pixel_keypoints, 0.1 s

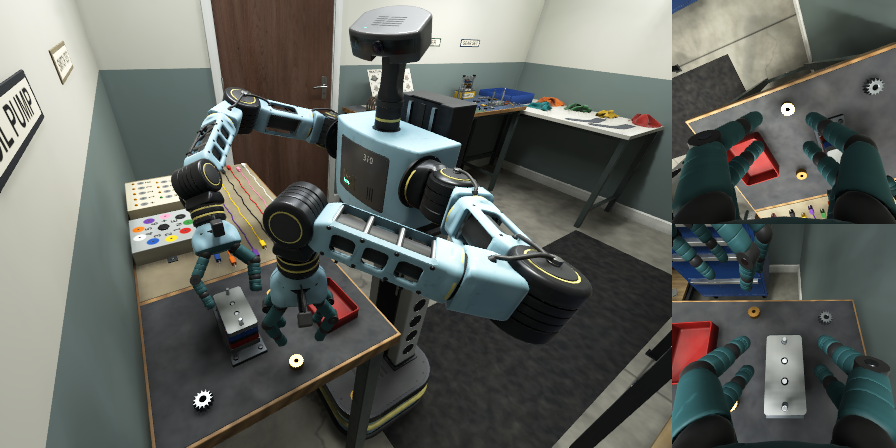R -193 127 575, 31 95 -5, -85 26 -46, 69, tips 19 -43 131, 19 43 131, -19 43 131, -19 -43 131. L -60 172 515, -5 84 55, -98 6 -18, 44, tips 18 30 131, 19 -30 131, -19 -31 131, -19 30 131. Base. Camera 546, 5 -84 -54

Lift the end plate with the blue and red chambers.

R380535532422611532373638530t500500500i500500500m500500500r500500500 L462572500443656499484649501t500500500i500500500m500499500r500500500 B500500500
